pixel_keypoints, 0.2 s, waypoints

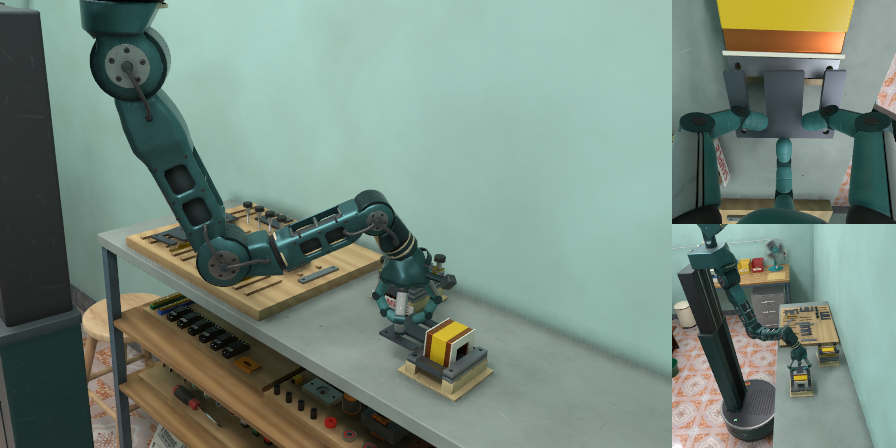R 124 191 1210, -3 94 34, -95 9 -31, 33, tips 0 -29 138, 26 15 137, -14 8 136. Base. Camera 665, 5 -93 -36

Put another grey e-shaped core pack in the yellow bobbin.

R568566500574650498556654502t500520486i478484482m517489487 B500500500
